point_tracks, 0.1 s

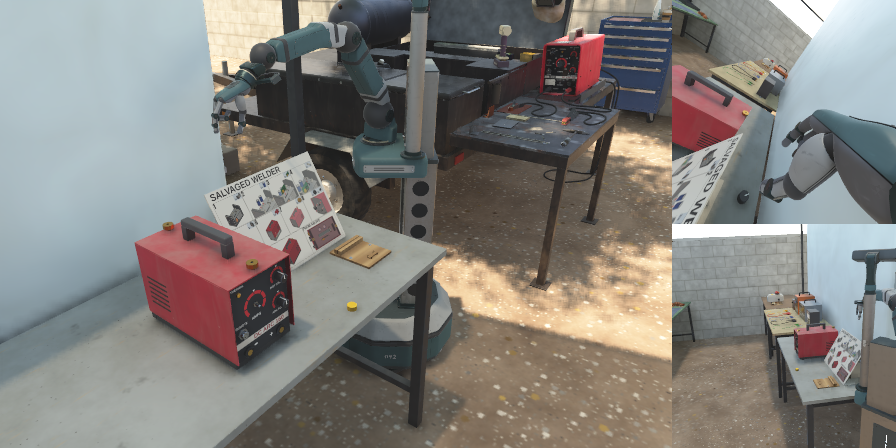R -301 -266 1450, -7 97 22, -76 9 -64, 38, tips 15 10 124, 15 83 125, 6 44 74. Base. Camera 816, -2 -89 -46
0: (228.2, 83.6, 1.423)
1: (236.4, 128.2, 1.468)
2: (217.7, 127.6, 1.431)
3: (0.015, 0.010, 0.124)
4: (0.015, 0.083, 0.125)
5: (0.006, 0.044, 0.074)
base: (0.000, 0.000, 0.000)

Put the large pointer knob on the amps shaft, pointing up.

0: (208.8, 91.2, 1.423)
1: (219.4, 135.7, 1.460)
2: (199.0, 135.3, 1.429)
3: (0.015, 0.010, 0.125)
5: (0.006, 0.044, 0.075)
